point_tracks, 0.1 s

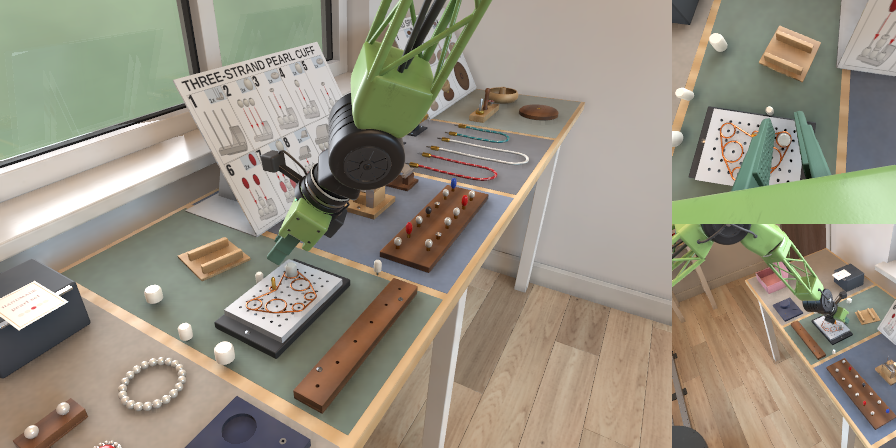R -89 42 703, -51 58 63, 21 -63 75, 27. Camera 446, -2 -86 -50
0: (314.3, 202.4, 0.627)
1: (270.9, 261.8, 0.685)
2: (280.5, 240.8, 0.720)

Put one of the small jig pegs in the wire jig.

0: (296.8, 199.2, 0.620)
1: (265.5, 262.1, 0.687)
2: (278.2, 239.5, 0.722)
